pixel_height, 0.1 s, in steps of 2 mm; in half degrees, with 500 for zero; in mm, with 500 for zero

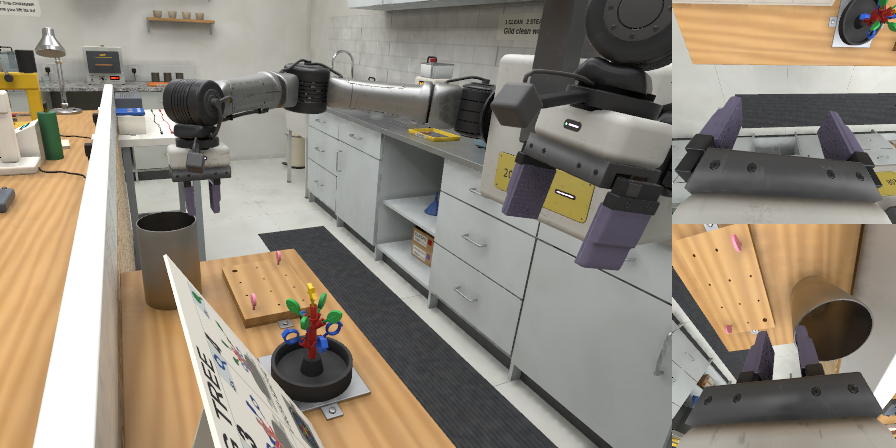R -221 278 766, 2 100 -5, -92 0 -40, 30. L 203 147 384, -17 99 0, -24 -4 97, 94. Camera 1306, 1 37 93, 100 -4 0

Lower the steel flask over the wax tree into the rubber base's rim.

R194203514505500503500 L558225580
